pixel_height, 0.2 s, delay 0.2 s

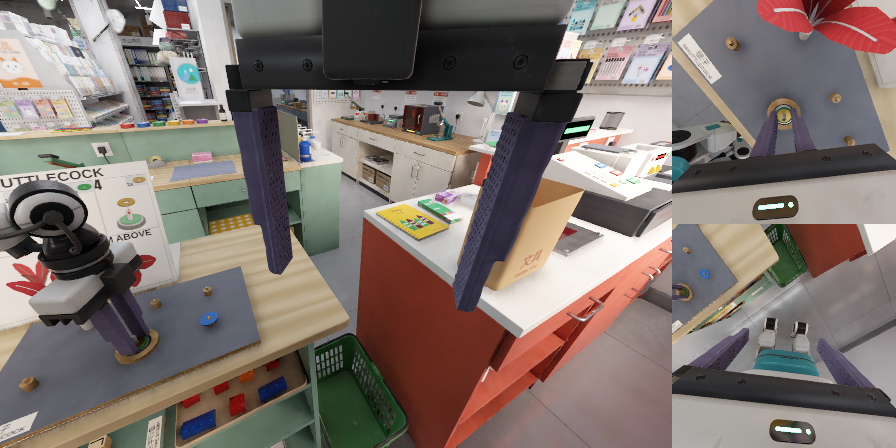R 22 121 144, 0 100 0, 96 0 -27, 128. L -359 396 280, 0 100 0, -6 0 100, 24. Base. Camera 431, 0 50 87, 100 0 0

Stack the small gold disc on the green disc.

L132337036500500500516 B500500500
